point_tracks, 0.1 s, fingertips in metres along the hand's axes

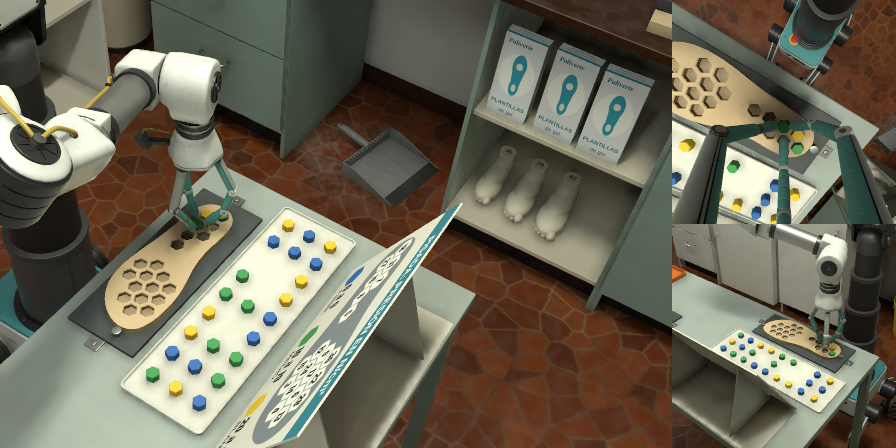R -233 -10 1482, -8 67 74, 52 -60 61, 21, tips 0 -18 199, 15 8 199, -14 8 199. Camera 1143, 9 -67 -74
0: (195.5, 166.1, 1.394)
1: (190.3, 224.2, 1.470)
2: (205.1, 209.8, 1.495)
3 thumb: (0.000, -0.018, 0.199)
4 index: (0.015, 0.008, 0.199)
5 middle: (-0.014, 0.008, 0.199)

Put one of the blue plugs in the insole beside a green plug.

0: (208.8, 165.2, 1.388)
1: (200.9, 225.1, 1.461)
2: (219.5, 207.6, 1.491)
3 thumb: (0.000, -0.021, 0.199)
4 index: (0.019, 0.011, 0.199)
5 middle: (-0.019, 0.011, 0.199)
